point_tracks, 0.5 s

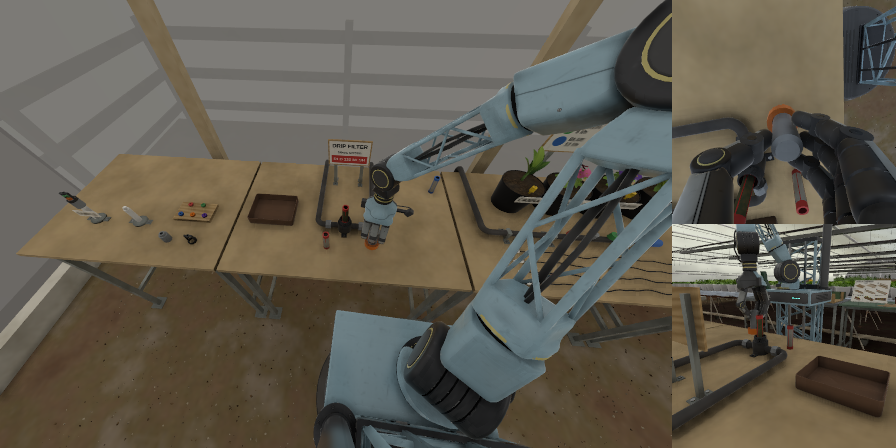R 144 29 833, -2 62 79, -31 75 -59, 32, tips 0 -26 176, 30 18 177, 0 29 180, -30 16 177. Camera 817, 0 -59 -81
0: (379.1, 209.3, 0.738)
1: (375.0, 225.5, 0.848)
2: (372.2, 236.2, 0.817)
3: (0.000, -0.026, 0.176)
4: (0.030, 0.018, 0.177)
5: (0.000, 0.029, 0.180)
6: (-0.030, 0.016, 0.177)

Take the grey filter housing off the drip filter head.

0: (377.8, 213.2, 0.754)
1: (374.0, 229.9, 0.859)
2: (371.4, 237.3, 0.838)
3: (0.000, -0.018, 0.173)
4: (0.030, 0.019, 0.177)
5: (0.000, 0.015, 0.176)
